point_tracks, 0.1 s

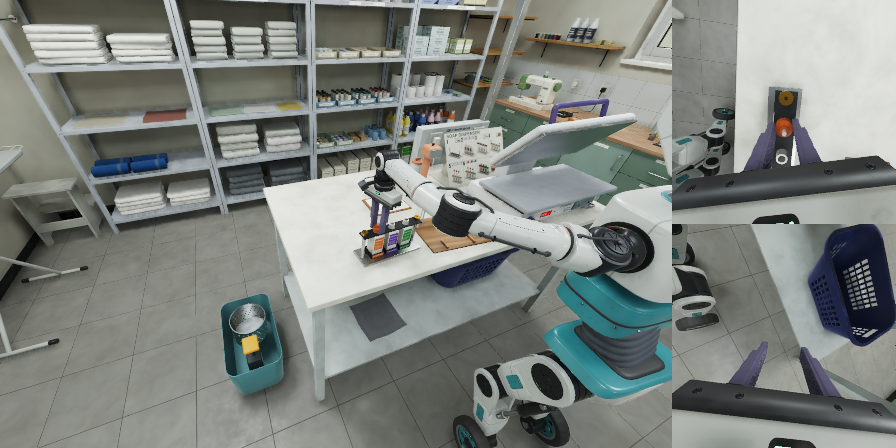R 1087 235 1191, -19 53 83, 19 -81 56, 60. L 150 12 1009, -3 79 61, -61 -49 62, 31. Base. Camera 1610, 3 -79 -61
0: (619.6, 267.0, 1.092)
1: (593.6, 287.0, 1.169)
2: (587.6, 269.8, 1.213)
10: (380.9, 198.1, 0.936)
11: (371.7, 222.7, 1.024)
12: (381.7, 229.9, 0.993)
base: (0.000, 0.000, 0.000)

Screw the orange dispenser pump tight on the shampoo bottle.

10: (380.9, 198.1, 0.936)
11: (373.5, 222.4, 1.027)
12: (379.9, 230.3, 0.991)
